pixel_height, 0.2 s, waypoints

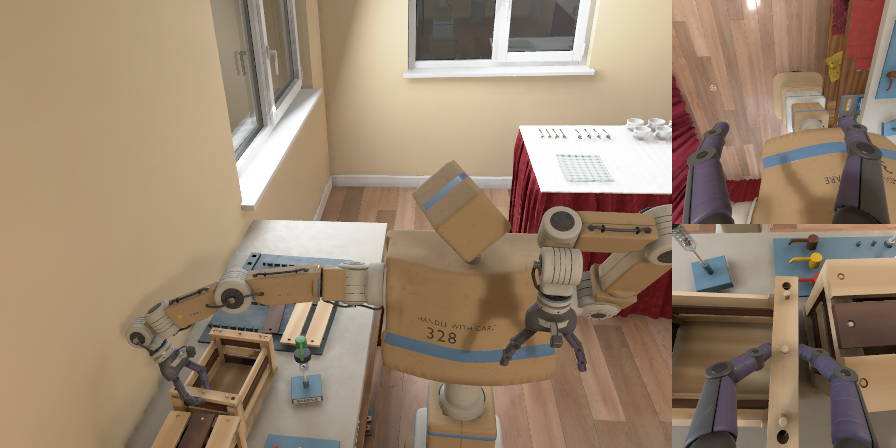R -420 1121 1064, 55 82 -15, -26 -1 -97, 23, tips 0 -19 145, 0 20 146. L 365 832 833, 0 100 0, -99 0 17, 126, tips 0 75 146, 0 -74 147. Base. Camera 1271, -3 50 86, 100 6 0

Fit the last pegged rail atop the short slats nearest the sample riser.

R202393150500500498485t500527486i500459477 L541362439 B500500500
